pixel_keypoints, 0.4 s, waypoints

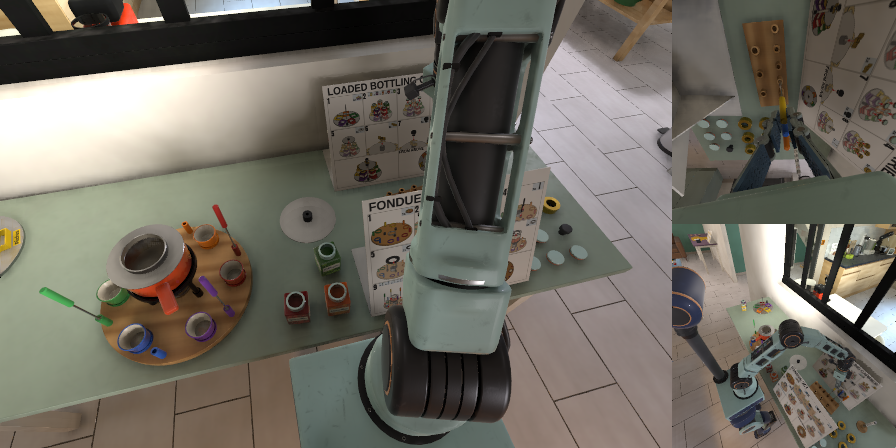R 267 -224 788, 21 47 86, -50 -70 51, 12. Base. Camera 750, 0 -56 -83

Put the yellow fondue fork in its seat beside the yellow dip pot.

R608269413605340429599334422 B500500500
